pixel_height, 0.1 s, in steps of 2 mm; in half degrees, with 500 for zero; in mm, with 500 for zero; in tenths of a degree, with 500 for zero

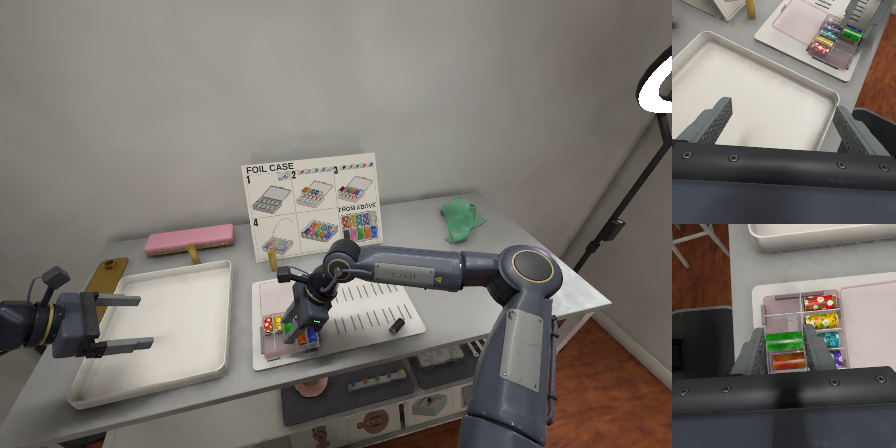R -107 583 370, -54 83 -13, -23 1 97, 40. L -389 500 335, 60 64 47, 62 0 -78, 110. Base. Camera 1415, 0 61 79, 100 0 0

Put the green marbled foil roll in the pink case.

R287328415500500500496 L138320457 B500500500
